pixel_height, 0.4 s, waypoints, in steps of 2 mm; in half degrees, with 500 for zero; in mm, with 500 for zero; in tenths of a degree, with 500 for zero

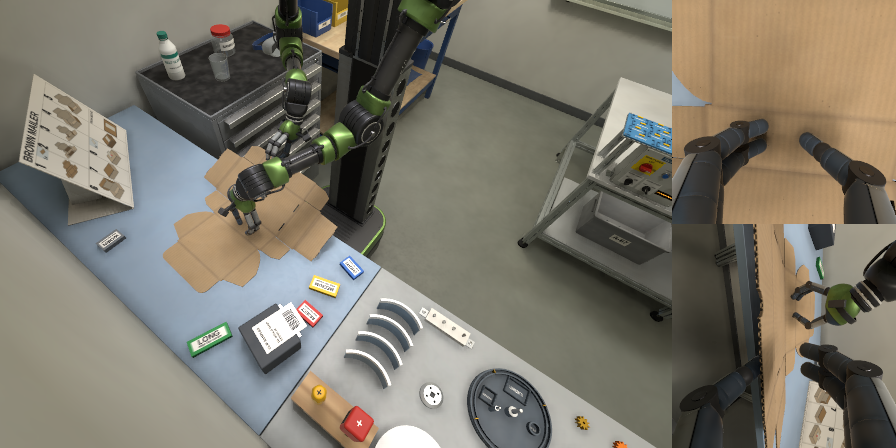R -161 756 783, -43 50 -75, -25 -87 -43, 35, tips 0 -28 146, 12 25 147, -12 25 147. L -240 839 562, -7 99 -16, -77 5 63, 33, tips 0 25 145, 12 -25 146, -12 -25 147. Base. Camera 1711, 5 82 57, 100 -7 0

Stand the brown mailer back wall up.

R257154510519500490498t500503500i500501499m500501499 L245225433499500499509t500509503i500500500m500501500 B500501500
